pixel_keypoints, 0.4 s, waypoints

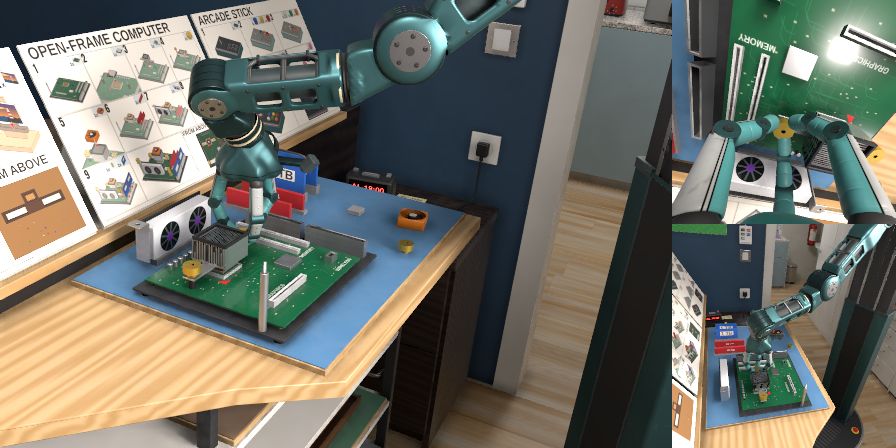R -137 9 1143, -8 91 41, -62 28 -73, 17, tips 0 -15 151, 13 7 151, -18 10 152. Base. Camera 563, 7 -91 -41

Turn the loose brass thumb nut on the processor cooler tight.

R413396500420500502401512499t500497500i503501500m498502500 B500500500
